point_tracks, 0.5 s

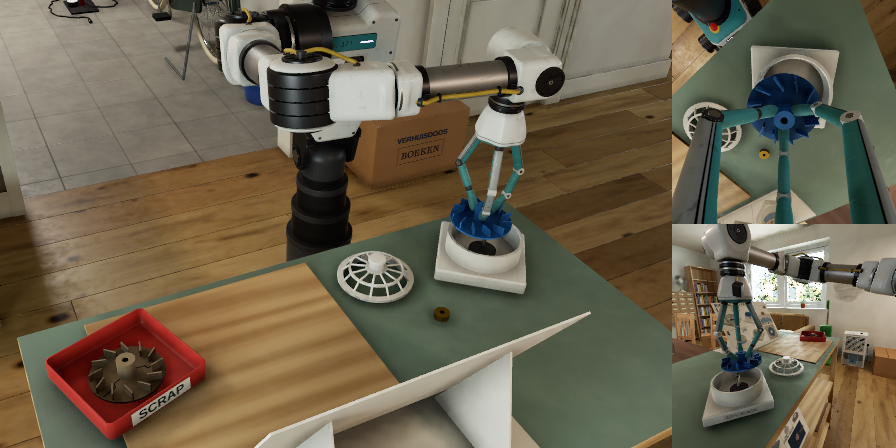R 266 -27 1280, -6 82 57, 79 40 -48, 20, tips 0 -15 198, 14 9 199, -15 9 200. Camera 826, 6 -82 -58
0: (494.9, 149.7, 1.211)
1: (472.2, 203.6, 1.289)
2: (491.9, 212.2, 1.270)
3: (0.000, -0.015, 0.198)
4: (0.014, 0.009, 0.199)
5: (-0.015, 0.009, 0.200)

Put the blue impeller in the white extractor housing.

0: (502.0, 153.1, 1.223)
1: (483.1, 208.1, 1.298)
2: (495.8, 213.2, 1.286)
3: (0.000, 0.006, 0.191)
4: (-0.014, -0.006, 0.187)
5: (0.016, -0.009, 0.184)
